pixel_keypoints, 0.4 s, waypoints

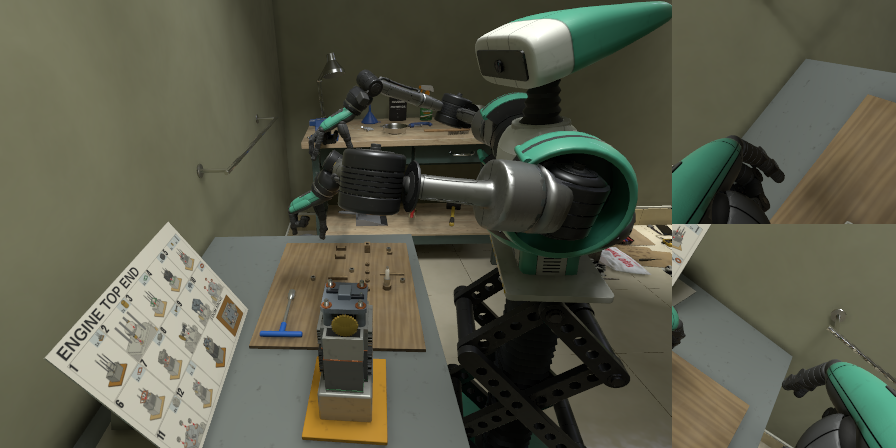R -7 -200 1136, 3 90 43, -100 1 6, 96, tips 15 -13 123, 23 104 125, 6 106 125, -10 40 66, -22 39 59. L -73 22 1038, 4 90 43, 92 13 -37, 43, tips 15 -8 125, 15 -88 126, 6 -44 74, -10 -40 66, -22 -40 59. Base. Camera 646, -4 -90 -44

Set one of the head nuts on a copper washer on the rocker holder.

R495334500t500500500i500501500r500500500l501500499 L471495539481555542468552533t500485500i500518500m500500499r500499499l500499500 B500500500
